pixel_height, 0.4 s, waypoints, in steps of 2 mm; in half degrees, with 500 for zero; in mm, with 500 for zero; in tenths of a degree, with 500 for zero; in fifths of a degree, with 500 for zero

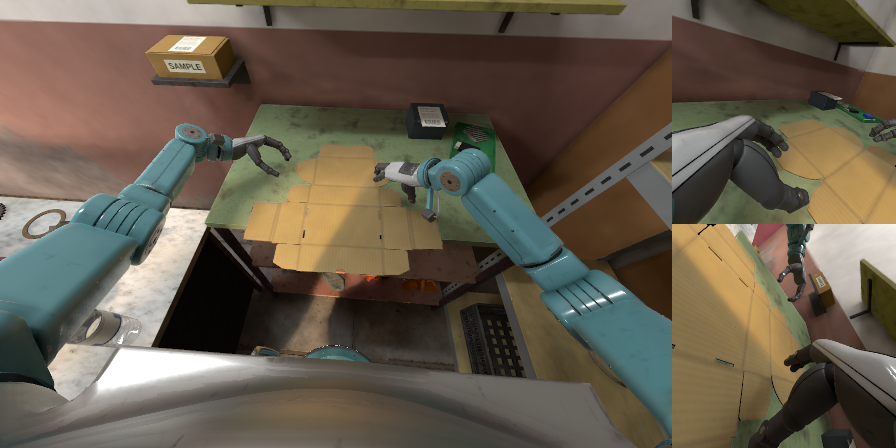R 162 469 419, 11 94 33, -78 -13 61, 96, tips 15 -12 123, 21 106 124, 4 106 125. L -161 458 504, 75 62 -25, -33 1 -95, 59, tips 15 -9 124, 21 -84 125, 4 -84 125. Base. Head 4 57. Camera 1319, 0 84 54, 100 0 0

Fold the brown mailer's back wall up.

R386211422495481489500t500500500i500500500m500500500 L274165425498475493500t500500500i500499500m500500500 B500500500
